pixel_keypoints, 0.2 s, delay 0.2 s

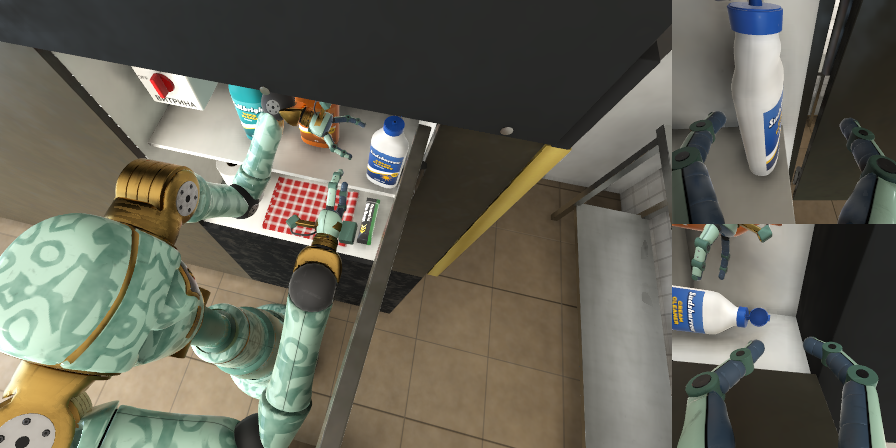R 9 -67 530, 24 -90 36, -22 -41 -89, 24, tips 0 -18 97, 0 17 97. L 39 -175 697, 91 41 8, -35 86 -37, 74, tips 0 42 96, 0 -42 97. Camera 2009, -1 -40 -92

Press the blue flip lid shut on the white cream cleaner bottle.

R489522519511432519503409523t500500500i500500500 L466340515513402519525347523t500500500i500500499
